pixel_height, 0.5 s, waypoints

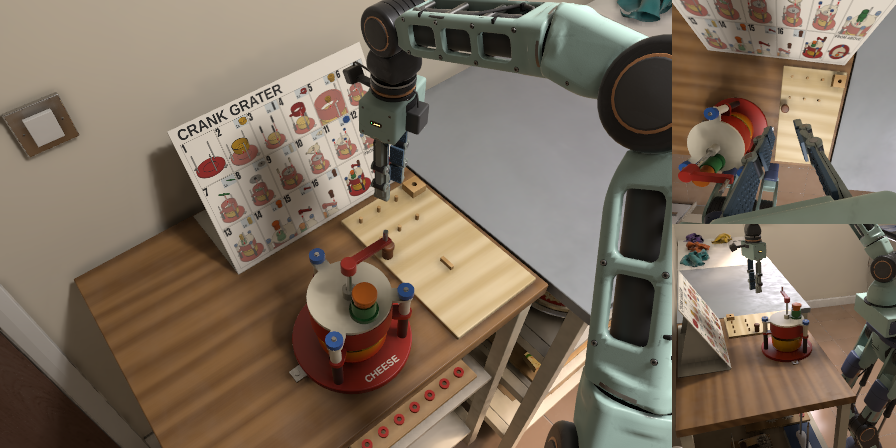R 55 664 644, 0 100 0, 54 0 84, 36. Base. Camera 889, -4 77 64, 100 5 0

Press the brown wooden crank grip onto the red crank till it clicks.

R388231083500500500500 B500500500
